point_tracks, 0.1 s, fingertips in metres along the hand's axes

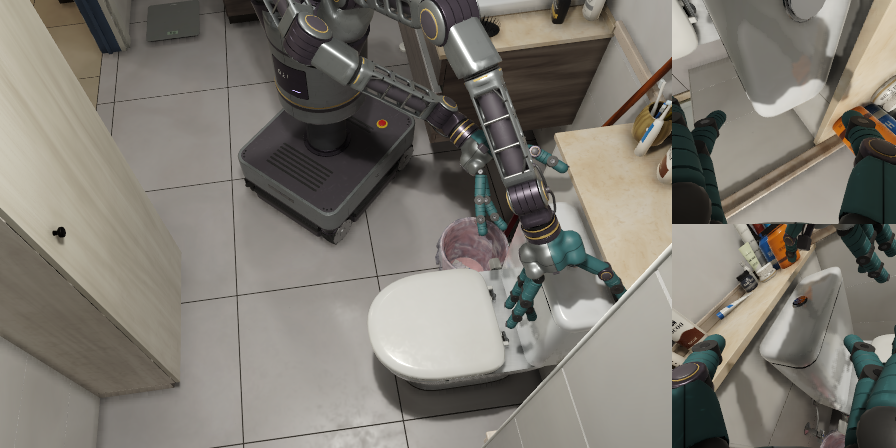R 547 -84 1654, 68 71 -19, -68 71 20, 200, tips 0 -114 232, 37 164 206, 0 114 235, -37 164 206. L 607 199 1491, 48 76 44, 86 -30 -42, 196, tips 0 113 233, 37 -161 210, 0 -111 236, -37 -161 210. Camera 2260, -5 -51 -86
0: (496.9, 164.3, 1.678)
1: (557.3, 165.2, 1.632)
2: (499.4, 220.9, 1.677)
3 thumb: (0.000, -0.114, 0.232)
4 index: (0.037, 0.164, 0.206)
5 middle: (0.000, 0.114, 0.235)
6 ring: (-0.037, 0.164, 0.206)
10: (557.7, 267.1, 1.438)
11: (617.5, 290.2, 1.445)
12: (530.4, 311.3, 1.536)
13 thumb: (0.000, 0.113, 0.233)
14 index: (0.037, -0.161, 0.210)
15 middle: (0.000, -0.111, 0.236)
16 ring: (-0.037, -0.161, 0.210)

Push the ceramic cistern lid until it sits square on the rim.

0: (484.0, 162.9, 1.661)
1: (544.9, 163.4, 1.615)
2: (486.5, 220.3, 1.660)
3 thumb: (0.000, -0.118, 0.233)
4 index: (0.037, 0.163, 0.207)
5 middle: (0.000, 0.117, 0.235)
6 ring: (-0.037, 0.163, 0.207)
10: (543.2, 266.5, 1.422)
11: (604.8, 289.3, 1.429)
12: (515.6, 311.2, 1.522)
13 thumb: (0.000, 0.116, 0.233)
14 index: (0.037, -0.165, 0.205)
15 middle: (0.000, -0.116, 0.235)
16 ring: (-0.037, -0.166, 0.206)
